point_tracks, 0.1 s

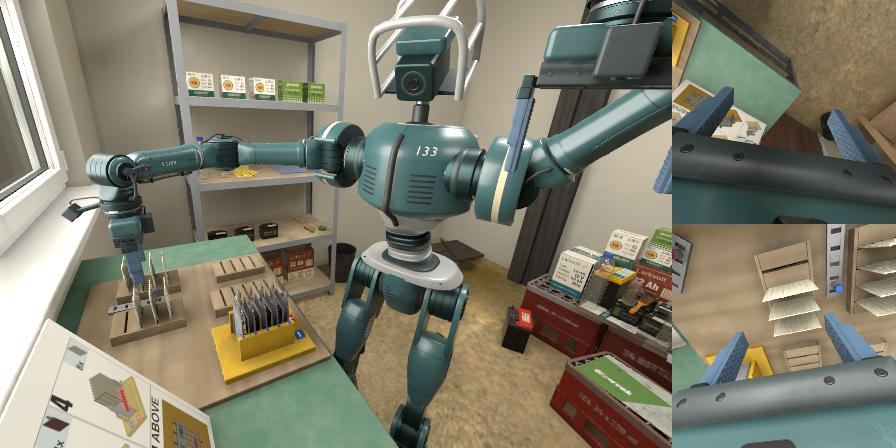R -423 91 644, -1 93 38, -50 -33 80, 90. L 243 -55 296, -5 93 36, 80 25 -54, 110. Base. Camera 1350, 5 -93 -36
0: (123.8, 213.2, 0.598)
1: (137.5, 277.7, 0.600)
2: (138.6, 254.9, 0.688)
10: (629.7, 25.5, 0.252)
11: (674.2, 178.7, 0.261)
12: (507.6, 158.9, 0.331)
base: (0.000, 0.000, 0.000)

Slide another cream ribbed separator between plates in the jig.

0: (119.8, 228.9, 0.614)
1: (132.7, 291.9, 0.615)
2: (134.3, 267.6, 0.703)
10: (629.8, 25.2, 0.252)
11: (674.4, 178.5, 0.260)
12: (507.6, 158.7, 0.331)
